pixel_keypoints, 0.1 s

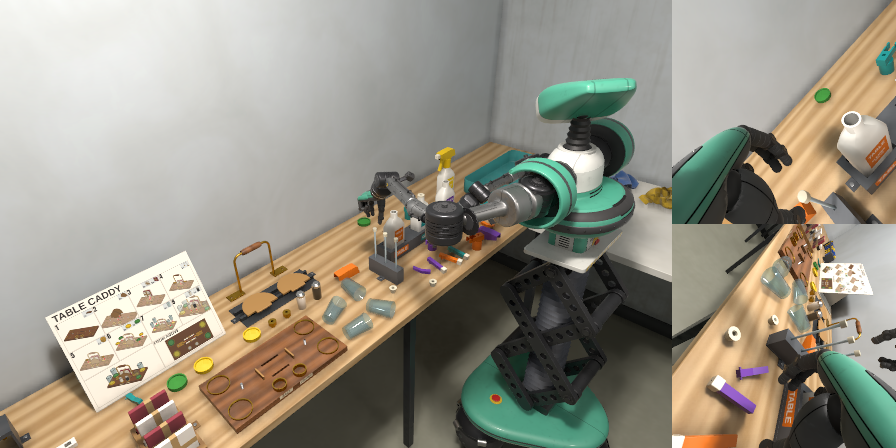R 384 57 1726, -14 62 77, -85 32 -42, 63, tips 15 7 124, 23 86 126, 6 86 125, -10 41 66, -21 39 60. L 138 -25 1679, 7 84 53, 47 44 -77, 46, tips 15 -16 124, 24 -77 126, 6 -77 125, -10 -40 66, -21 -39 59. Base. Camera 1100, -7 -85 -52

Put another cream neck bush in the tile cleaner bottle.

R607504487611534482590547480t500500500i500500500m500500500r500500500l500500500 L536444498542497495531483500t500500500i500500500m500500500r500500500l500499499 B500500500
